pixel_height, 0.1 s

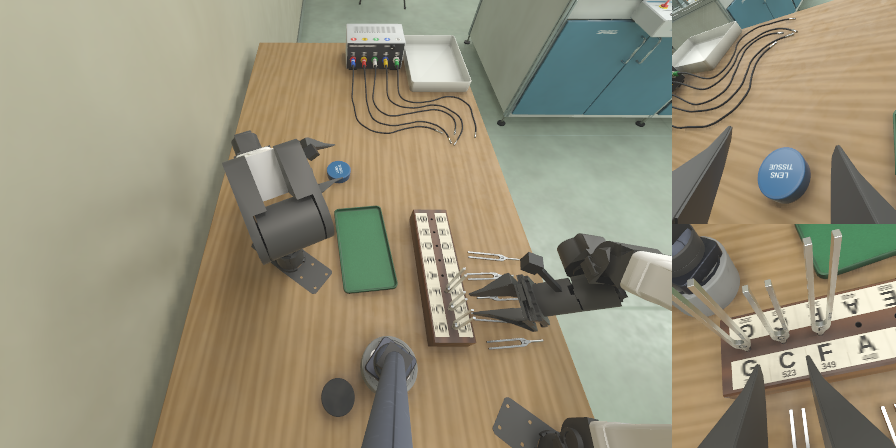R 264 545 159, -74 67 1, 3 2 100, 33. L -5 514 482, 77 35 53, 24 61 -76, 75. Camera 630, 0 85 52, 100 0 0

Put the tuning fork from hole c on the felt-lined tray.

R473303081499496500500
